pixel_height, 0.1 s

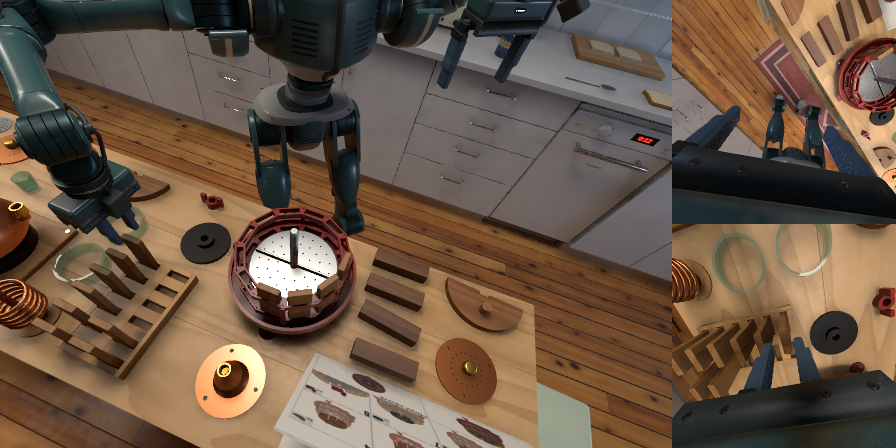R -335 504 330, -1 100 -1, 37 1 93, 27. L 263 248 516, 0 100 0, -94 0 -33, 110. Base. Camera 653, 9 80 60, 99 -11 0

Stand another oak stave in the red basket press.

R129236127501499500500 L473075405
